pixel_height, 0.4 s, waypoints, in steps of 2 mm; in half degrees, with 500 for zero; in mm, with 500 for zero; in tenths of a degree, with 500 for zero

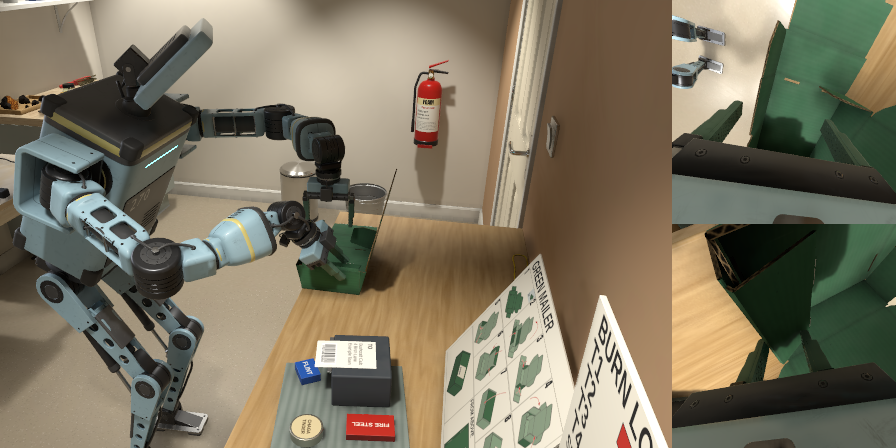R 16 697 1144, 63 76 16, 17 -33 93, 45. L -18 663 1335, 1 100 -2, 99 -1 -14, 110. Base. Camera 1605, 0 45 89, 100 0 0

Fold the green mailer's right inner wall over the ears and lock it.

R341267454500500500499 L340219468500495503500
